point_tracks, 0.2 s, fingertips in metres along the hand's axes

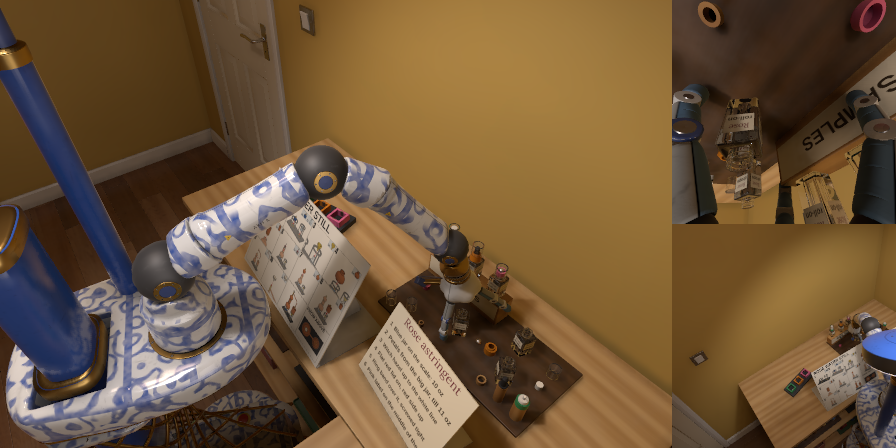R 318 204 1136, 33 62 71, 65 -69 31, 142, tips 0 -93 141, 70 42 146, -81 49 141. Base. Camera 978, -4 -74 -68
0: (458.2, 280.3, 1.051)
1: (445.7, 332.0, 1.112)
2: (483.5, 282.4, 1.161)
3 thumb: (0.000, -0.093, 0.141)
4 index: (0.070, 0.042, 0.146)
5 middle: (-0.081, 0.049, 0.141)
base: (0.000, 0.000, 0.000)

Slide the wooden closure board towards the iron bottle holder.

0: (456.8, 279.0, 1.056)
1: (444.1, 330.4, 1.116)
2: (481.9, 281.2, 1.166)
3 thumb: (0.000, -0.092, 0.141)
4 index: (0.067, 0.050, 0.144)
5 middle: (-0.060, 0.042, 0.150)
